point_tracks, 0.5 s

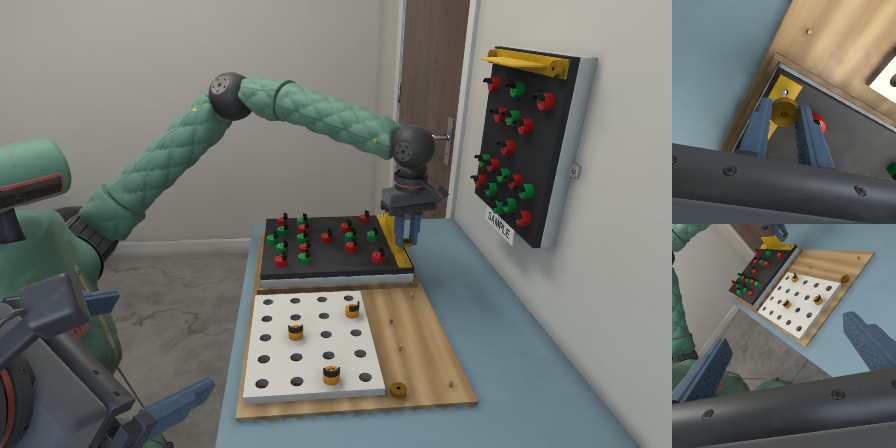R -157 102 381, 34 2 94, 78 55 -29, 110. L 154 35 1006, 0 91 41, -93 15 -33, 24. Base. Camera 561, 1 -91 -41
0: (-2.8, 393.0, 0.268)
1: (97.4, 298.4, 0.400)
2: (200.6, 396.5, 0.362)
10: (408.9, 187.6, 0.956)
11: (396.1, 240.5, 0.999)
12: (413.8, 237.3, 1.013)
base: (0.000, 0.000, 0.000)

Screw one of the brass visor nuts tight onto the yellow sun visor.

0: (-2.7, 393.5, 0.268)
1: (97.5, 298.7, 0.400)
2: (200.7, 396.9, 0.362)
10: (407.8, 198.6, 0.968)
11: (396.4, 250.3, 1.011)
12: (411.7, 247.4, 1.024)
